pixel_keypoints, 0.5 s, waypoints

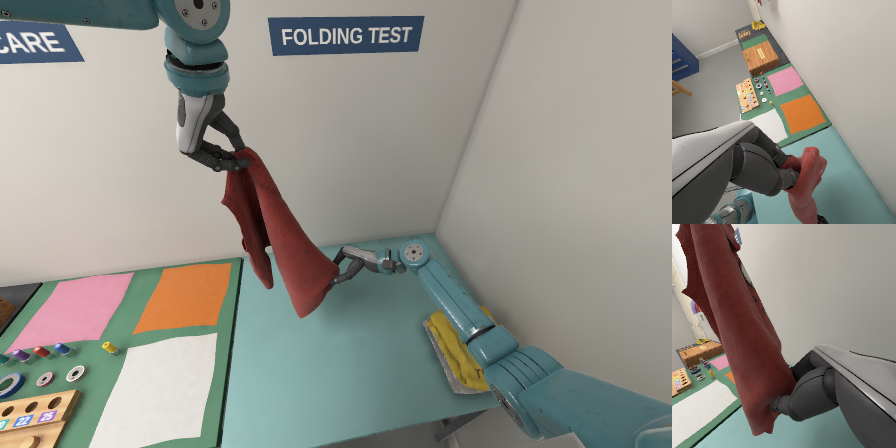R -15 141 647, -71 69 12, -51 -63 59, 0, tips 14 39 125, 22 49 125, 4 48 126. L -161 -106 428, 39 34 86, 82 -55 -16, 0, tips 20 -39 125, 22 -52 126, 5 -39 121. Base. Head -10 42. Camera 772, 0 -74 -67

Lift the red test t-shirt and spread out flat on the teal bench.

R571441405537491507533477507t506540478i495473484m501485491 L323386715387408680383420681t501460477i496530483m500505497
